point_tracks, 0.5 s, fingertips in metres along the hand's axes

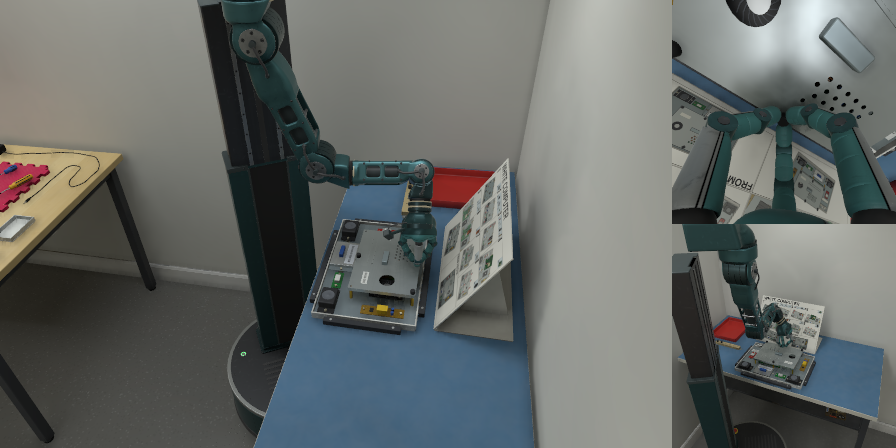R 220 96 1443, 5 79 61, 11 -61 78, 8, tips 0 -13 151, 10 6 150, -11 6 151. Base. Camera 1043, -5 -79 -62
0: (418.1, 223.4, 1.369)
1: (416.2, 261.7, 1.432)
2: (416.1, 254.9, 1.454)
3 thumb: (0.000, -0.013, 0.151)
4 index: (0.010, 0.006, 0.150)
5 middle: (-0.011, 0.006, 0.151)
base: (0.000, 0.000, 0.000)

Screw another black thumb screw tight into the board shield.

0: (418.6, 223.3, 1.368)
1: (415.9, 262.3, 1.428)
2: (417.3, 254.2, 1.454)
3 thumb: (0.000, -0.015, 0.151)
4 index: (0.013, 0.007, 0.150)
5 middle: (-0.013, 0.007, 0.151)
